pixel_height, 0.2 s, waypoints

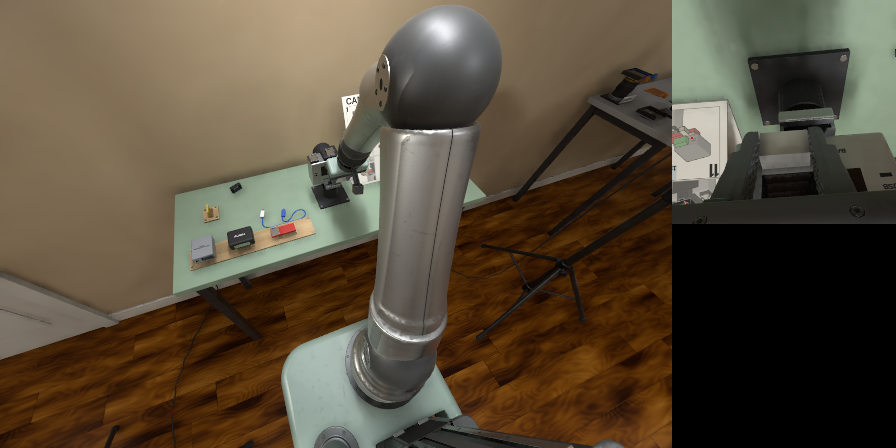R 15 550 584, -15 89 42, -94 0 -34, 37. Base. Camera 665, 0 81 59, 100 0 0

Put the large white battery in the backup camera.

R339176115501500500490 B500500500
